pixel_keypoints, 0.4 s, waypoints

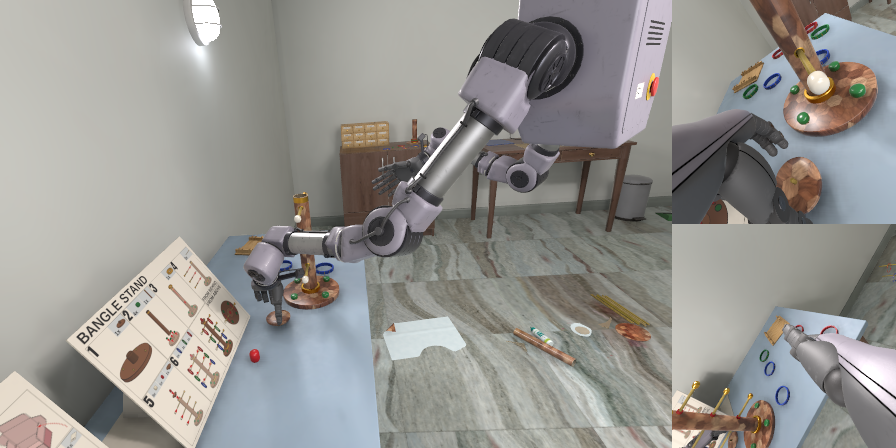R 190 -153 1299, -61 53 -58, -57 21 79, 27, tips 56 104 74, 30 139 102, 5 154 102, -20 144 98, -44 123 85. L -161 234 1021, 8 93 36, 23 34 -91, 82, tips 15 2 125, 25 -95 126, 5 -95 125, -11 -40 66, -27 -38 60. Base. Camera 1380, -7 -93 -36

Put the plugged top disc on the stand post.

R570411500557431503549435497i500502497m500500500r500499500l500501499 L436578507444649511441620503t500496500i500504500m500505500r500500500l500500500 B500500500
